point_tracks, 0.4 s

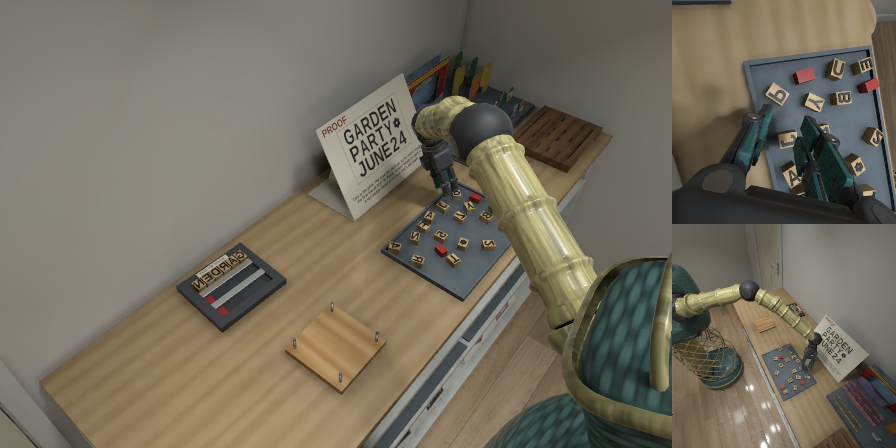R 331 -119 1624, 35 67 65, 34 55 -76, 38. Base. Camera 1149, 1 -71 -71
0: (435.8, 153.1, 1.546)
1: (440.2, 178.6, 1.646)
2: (449.9, 188.2, 1.602)
base: (0.000, 0.000, 0.000)

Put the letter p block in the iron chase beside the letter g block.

0: (448.4, 152.1, 1.571)
1: (456.5, 174.5, 1.671)
2: (461.6, 186.4, 1.629)
